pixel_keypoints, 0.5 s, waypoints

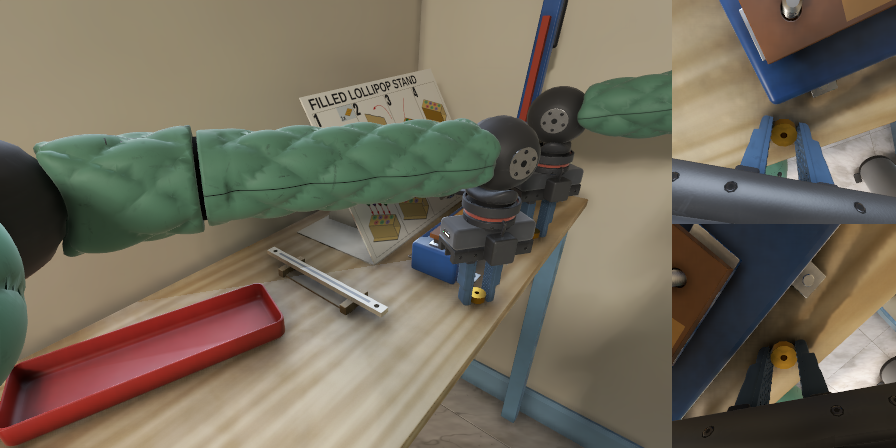R 362 12 701, 5 88 47, 98 -13 15, 25. L 203 100 552, 4 88 46, 98 -12 14, 25. Camera 369, -5 -88 -47

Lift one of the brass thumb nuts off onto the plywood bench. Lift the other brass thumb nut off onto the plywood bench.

R708416501679512500708506503 L649491501655597503620605500
